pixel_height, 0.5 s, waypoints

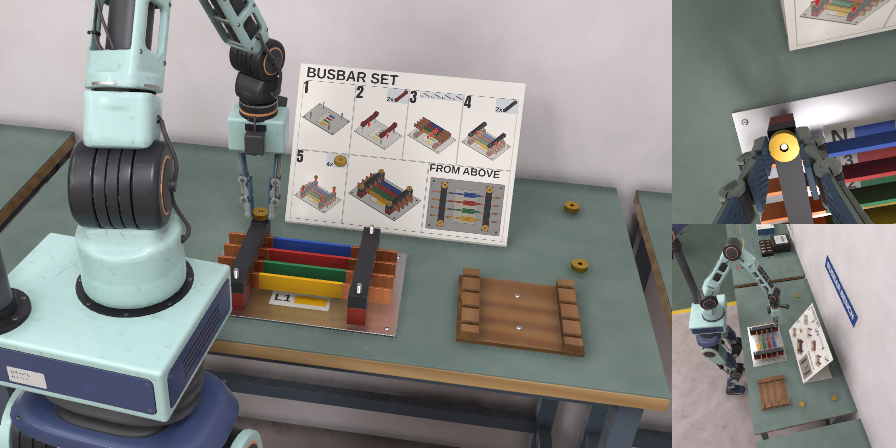R -108 769 1224, 0 100 0, 100 0 -9, 27. Base. Camera 860, 2 55 84, 100 -3 0

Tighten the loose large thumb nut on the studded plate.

R261206089499519499513 B500500500
